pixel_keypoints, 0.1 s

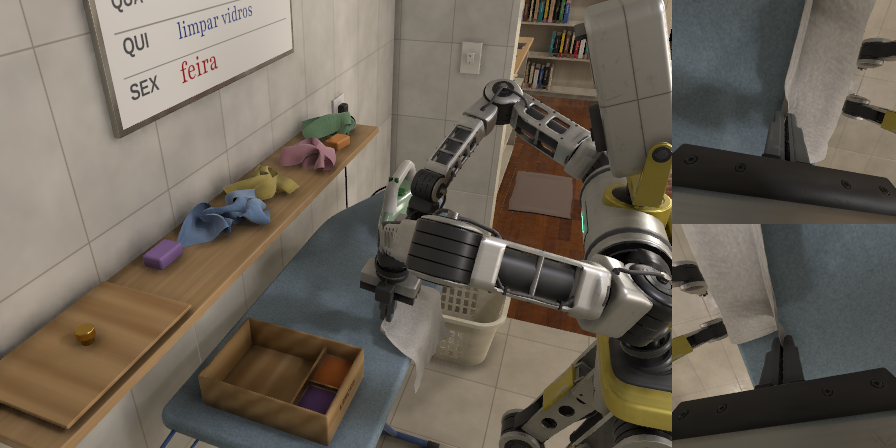R 173 104 1281, -12 89 43, -92 -26 29, 2. L 106 185 1141, -2 77 64, 91 28 -32, 2. Base. Camera 1653, -2 -87 -50

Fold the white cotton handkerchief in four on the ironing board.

R573495508568566508556560509 L542569509543633508530626509
